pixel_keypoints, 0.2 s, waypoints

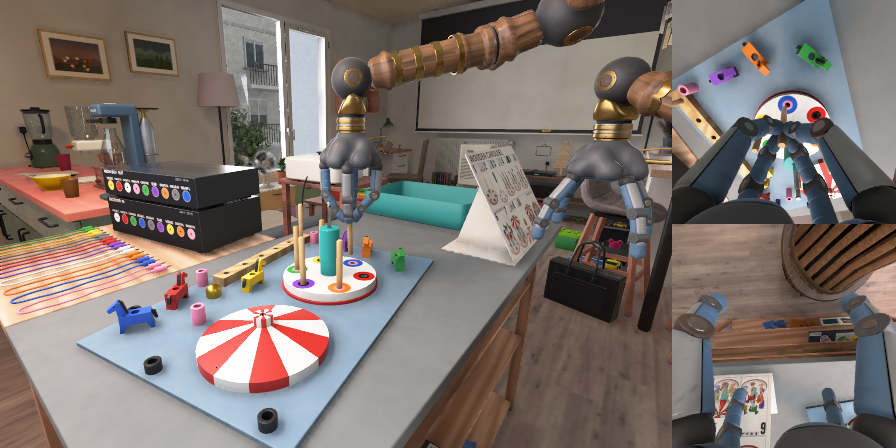R 519 14 714, 1 96 28, -100 2 -3, 195, tips 0 -110 179, 109 0 179, 0 109 179, -109 0 179. L 31 -20 789, 0 96 29, 99 4 -15, 5, tips 0 11 177, 14 0 178, 0 -14 178, -11 0 178. Base. Camera 346, 0 -96 -28

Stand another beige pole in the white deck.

R765420500804507500701510500 L516413498519493498511493496t500479485i468500476m500532477r532500476 B500500500
